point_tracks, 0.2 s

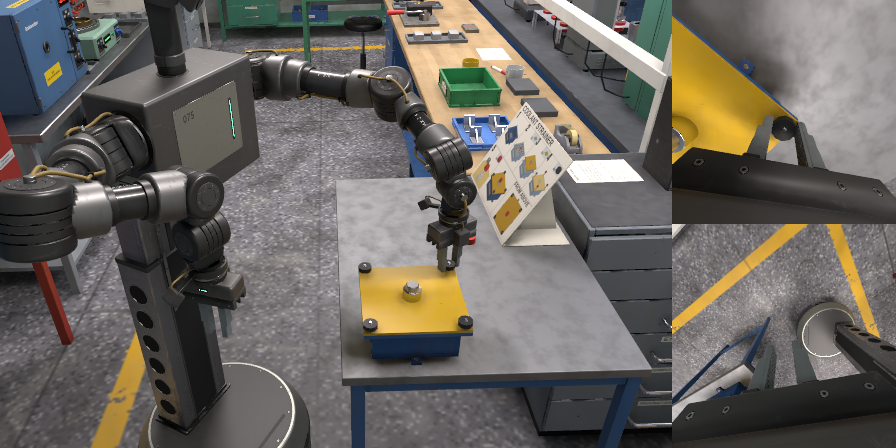R -217 191 1089, 3 84 54, -94 -15 29, 23. L 271 95 1421, 2 84 54, 87 -28 41, 31. Base. Camera 1814, -3 -84 -54
0: (208.1, 274.9, 1.024)
1: (227.9, 328.9, 1.082)
2: (207.2, 324.1, 1.095)
10: (451.7, 220.5, 1.356)
11: (455.9, 259.3, 1.431)
12: (439.2, 265.9, 1.410)
base: (0.000, 0.000, 0.000)

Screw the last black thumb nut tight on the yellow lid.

0: (208.6, 274.9, 1.024)
1: (228.3, 328.8, 1.083)
2: (207.6, 324.0, 1.095)
10: (452.1, 220.2, 1.357)
11: (456.6, 262.2, 1.421)
12: (439.4, 262.3, 1.423)
base: (0.000, 0.000, 0.001)
